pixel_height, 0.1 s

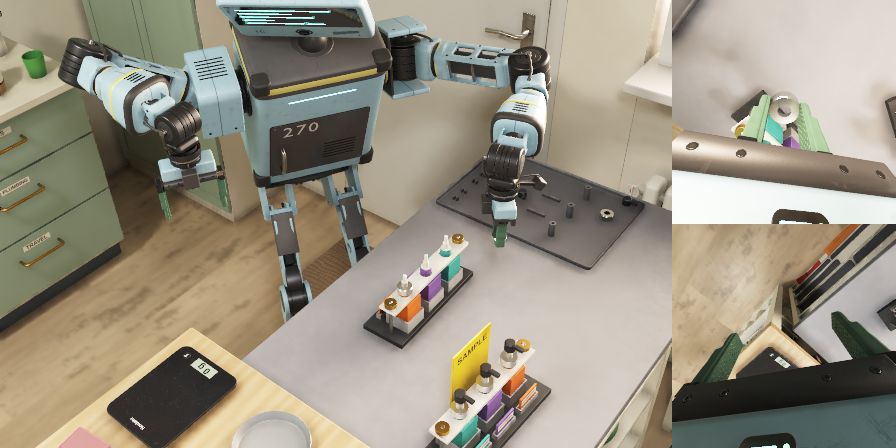R -363 1037 1359, 0 100 0, 95 0 30, 110. L 302 1202 1409, 0 100 0, -1 0 -100, 33. Base. Camera 1362, -4 63 78, 100 6 0

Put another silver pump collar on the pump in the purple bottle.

R195206324 L477236172500488500467 B500500500
